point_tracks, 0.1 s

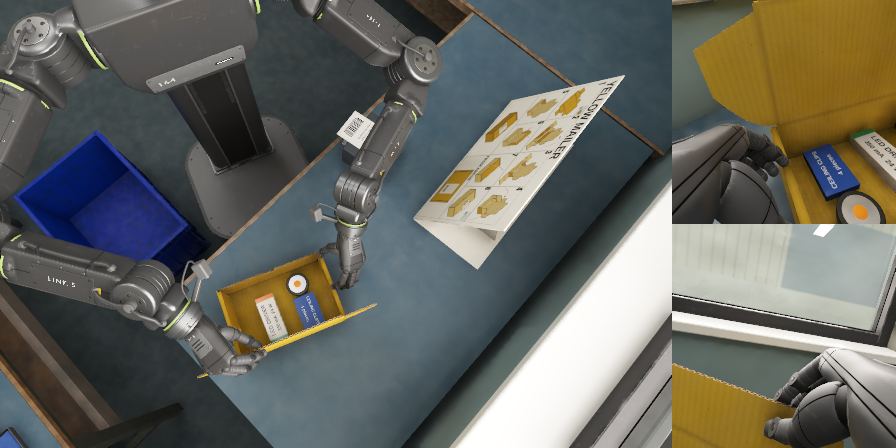R -128 205 730, 62 25 74, 36 75 -56, 1, tips 13 31 105, 18 46 106, 3 43 106, -10 43 102, -23 45 92. L -15 98 963, -49 41 77, -43 -88 20, 60, tips 13 -3 105, 18 -76 105, 3 -75 105, -10 -75 102, -23 -77 91. Base. Camera 1045, 1 -26 -96
0: (192.7, 345.6, 0.641)
1: (254.4, 343.3, 0.735)
2: (257.7, 355.1, 0.724)
3: (0.013, 0.031, 0.105)
4: (0.018, 0.046, 0.106)
5: (0.003, 0.043, 0.106)
6: (-0.010, 0.043, 0.102)
7: (-0.023, 0.045, 0.092)
10: (357.7, 248.1, 0.871)
11: (320.2, 252.1, 0.971)
12: (336.2, 285.7, 0.955)
13: (0.013, -0.003, 0.105)
14: (0.018, -0.076, 0.105)
15: (0.003, -0.075, 0.105)
16: (-0.010, -0.075, 0.102)
17: (-0.023, -0.077, 0.091)
base: (0.000, 0.000, 0.000)

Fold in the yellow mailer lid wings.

0: (192.0, 338.0, 0.648)
1: (254.3, 340.6, 0.739)
2: (257.3, 351.4, 0.727)
3: (0.014, 0.044, 0.101)
4: (0.017, 0.041, 0.104)
5: (0.004, 0.038, 0.104)
6: (-0.010, 0.039, 0.102)
7: (-0.023, 0.040, 0.092)
10: (357.4, 248.5, 0.874)
11: (320.1, 252.5, 0.974)
12: (336.0, 285.9, 0.958)
13: (0.012, -0.003, 0.105)
14: (0.017, -0.076, 0.105)
16: (-0.010, -0.076, 0.102)
